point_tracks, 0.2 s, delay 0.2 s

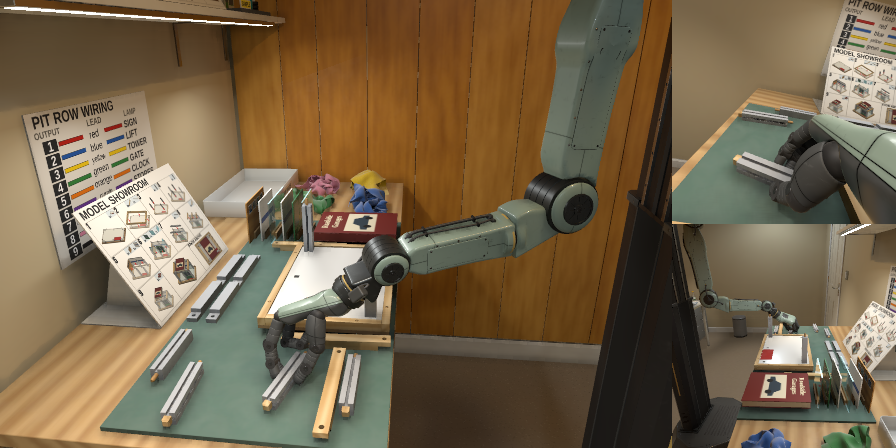R -84 261 866, -22 98 -1, -93 -20 31, 22, tips 20 35 149, 30 76 150, 9 75 150, -13 49 80. Base. Camera 581, -3 -93 -36
0: (302.7, 303.7, 0.867)
1: (298.5, 373.2, 0.859)
2: (277.5, 366.2, 0.872)
3: (0.020, 0.035, 0.149)
4: (0.030, 0.076, 0.150)
5: (0.009, 0.075, 0.150)
6: (-0.013, 0.049, 0.080)
base: (0.000, 0.000, 0.000)

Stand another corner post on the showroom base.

0: (302.4, 293.7, 0.859)
1: (293.7, 362.3, 0.854)
2: (281.7, 358.4, 0.862)
3: (0.022, 0.057, 0.142)
4: (0.030, 0.066, 0.147)
5: (0.008, 0.065, 0.146)
6: (-0.013, 0.049, 0.077)
